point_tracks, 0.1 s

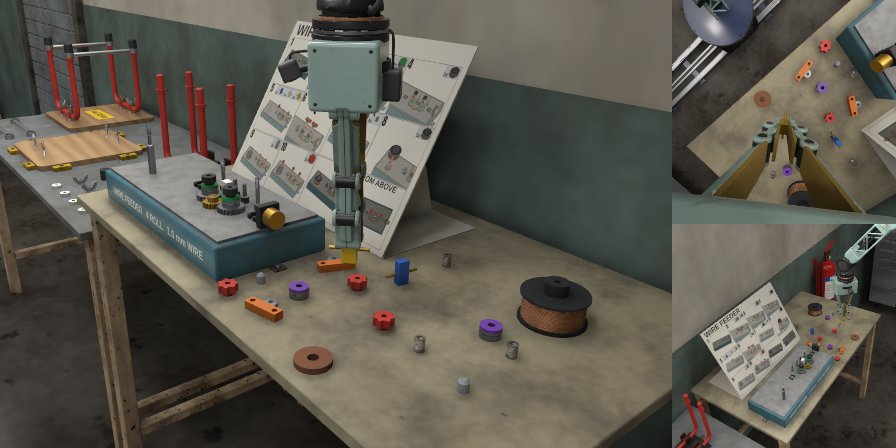R 17 5 838, 0 93 37, 17 -37 91, 12. Base. Camera 1308, 1 -92 -38
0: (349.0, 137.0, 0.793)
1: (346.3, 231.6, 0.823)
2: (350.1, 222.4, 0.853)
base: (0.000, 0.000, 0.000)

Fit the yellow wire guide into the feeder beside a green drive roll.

0: (326.9, 124.2, 0.836)
1: (324.1, 212.7, 0.873)
2: (328.8, 207.7, 0.890)
